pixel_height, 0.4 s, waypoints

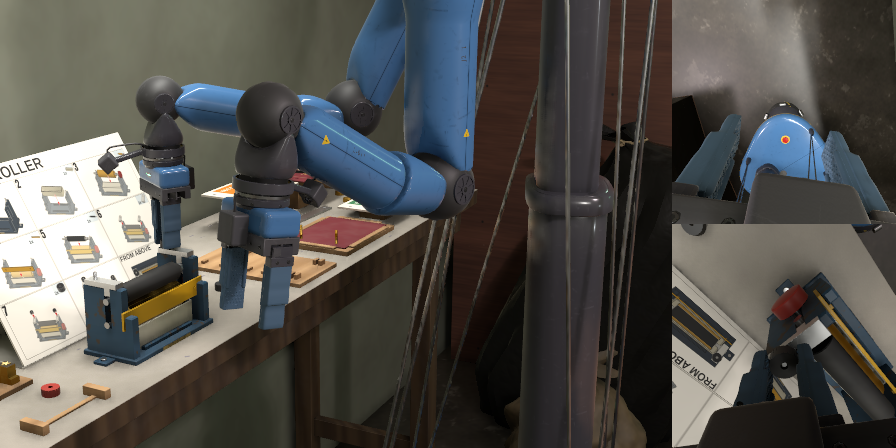R -274 488 1648, 0 100 0, 52 0 -86, 24. L -100 428 1161, -11 99 -9, -61 0 79, 72. Camera 624, 0 27 96, 100 0 0

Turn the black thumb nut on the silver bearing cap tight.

R166237136500500500513 L250307196
